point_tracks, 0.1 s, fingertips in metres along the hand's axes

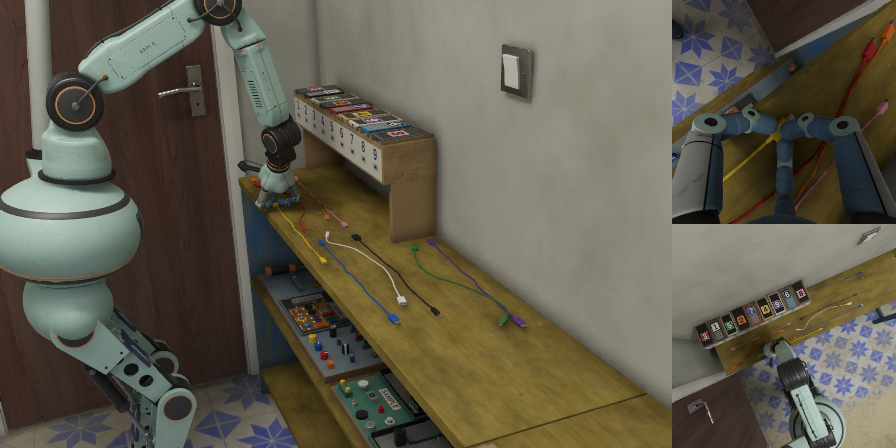R -166 -56 2026, -14 61 78, 65 -54 54, 8, tips 0 -16 132, 4 2 130, -14 9 132. Base. Camera 1460, -5 -93 -37
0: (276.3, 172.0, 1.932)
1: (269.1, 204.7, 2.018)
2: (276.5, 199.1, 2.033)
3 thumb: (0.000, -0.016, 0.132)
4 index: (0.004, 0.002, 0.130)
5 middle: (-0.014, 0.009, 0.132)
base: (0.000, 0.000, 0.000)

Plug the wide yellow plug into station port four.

0: (276.2, 171.7, 1.932)
1: (270.2, 203.6, 2.020)
2: (275.4, 199.6, 2.031)
3 thumb: (0.000, -0.012, 0.131)
4 index: (0.003, 0.002, 0.130)
5 middle: (-0.011, 0.006, 0.130)
